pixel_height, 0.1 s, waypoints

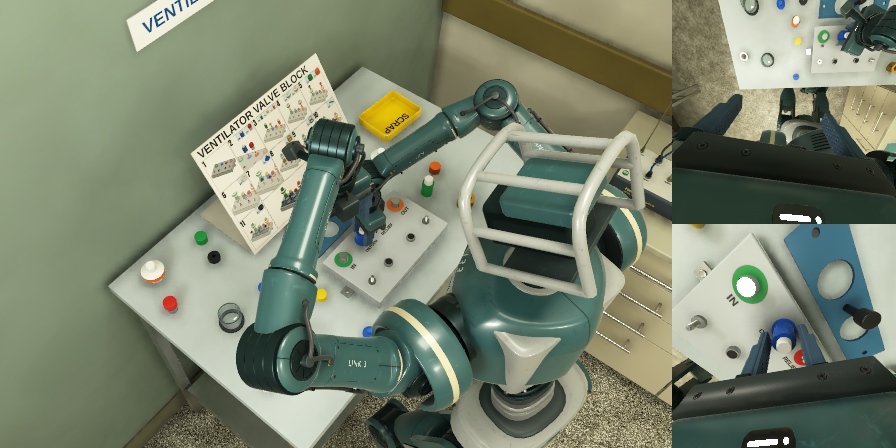R 56 1240 844, -1 100 1, -50 -1 87, 38. L -7 867 601, 0 100 0, 81 0 59, 110. Base. Camera 1299, 0 82 58, 100 1 0

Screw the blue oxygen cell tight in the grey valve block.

R361233059501423499500 L333228431 B500500500
